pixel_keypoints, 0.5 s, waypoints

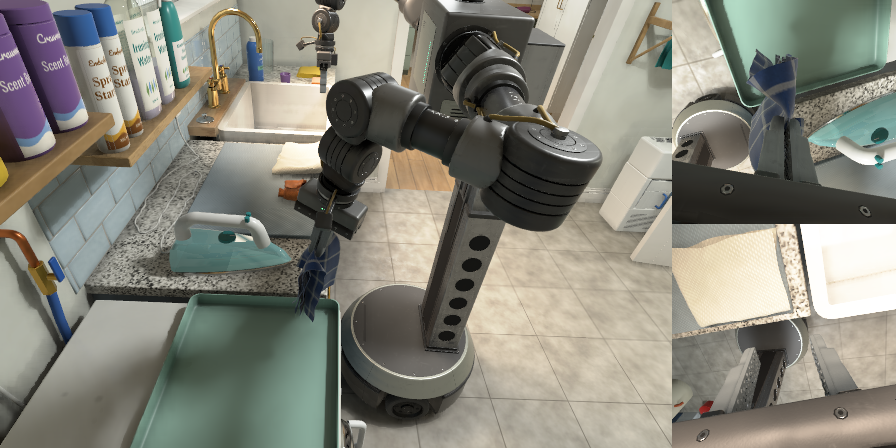R -45 -476 1369, -5 89 46, 0 -46 89, 50. L -34 43 715, -26 73 64, -86 -47 18, 3. Base. Camera 681, 5 -79 -61

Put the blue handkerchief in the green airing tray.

R488241500 L514517399490590409500595413 B500500500
